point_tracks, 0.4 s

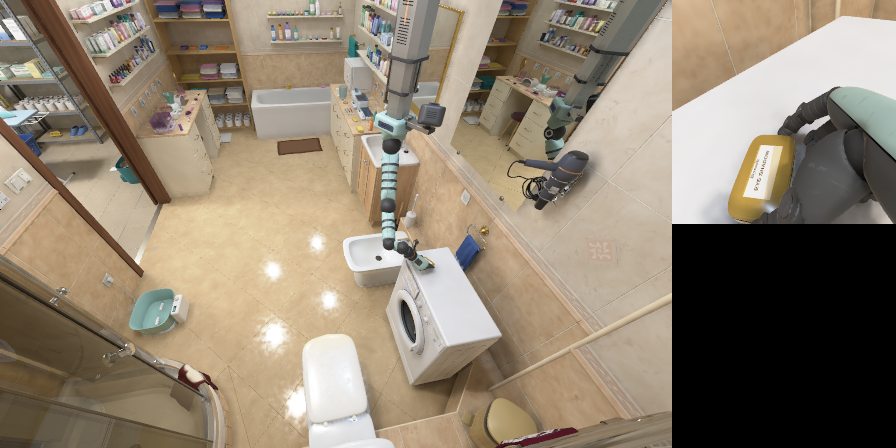R 561 243 1618, 48 22 85, 60 63 -50, 53, tips 14 0 125, 25 94 126, 5 43 70, -11 40 62, -27 38 56. Base. Camera 1356, 2 -69 -72
0: (421.2, 260.2, 1.516)
1: (420.5, 257.9, 1.637)
2: (429.5, 266.2, 1.600)
3: (0.014, 0.000, 0.125)
4: (0.025, 0.094, 0.126)
5: (0.005, 0.043, 0.070)
6: (-0.011, 0.040, 0.062)
7: (-0.027, 0.038, 0.056)
base: (0.000, 0.000, 0.000)

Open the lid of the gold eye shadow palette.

0: (425.6, 254.5, 1.509)
1: (422.3, 257.5, 1.626)
2: (429.6, 264.0, 1.596)
3: (0.016, 0.012, 0.126)
4: (0.024, 0.084, 0.127)
5: (0.005, 0.043, 0.066)
6: (-0.011, 0.040, 0.059)
7: (-0.027, 0.039, 0.053)
